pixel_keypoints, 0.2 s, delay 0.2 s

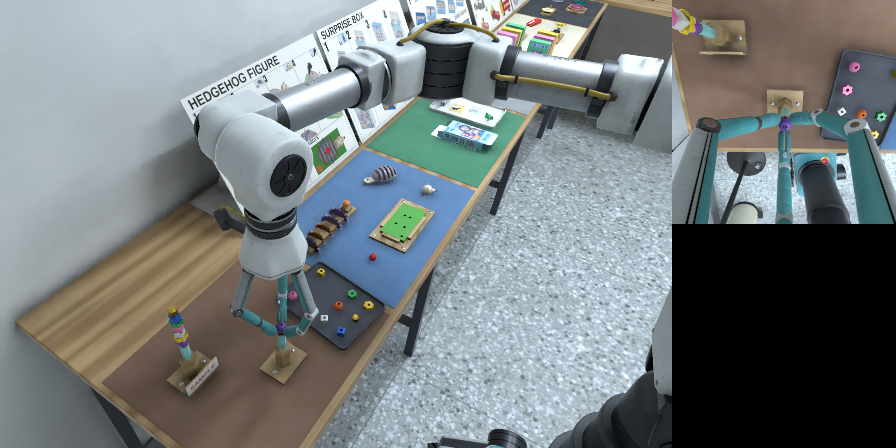R -82 149 680, -3 74 67, 88 -29 37, 12, tips 0 -11 200, 11 7 200, -11 7 200. Camera 671, 4 -74 -67

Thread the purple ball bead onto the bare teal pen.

R439572504437656507449649500t500503499i496498499m504497499
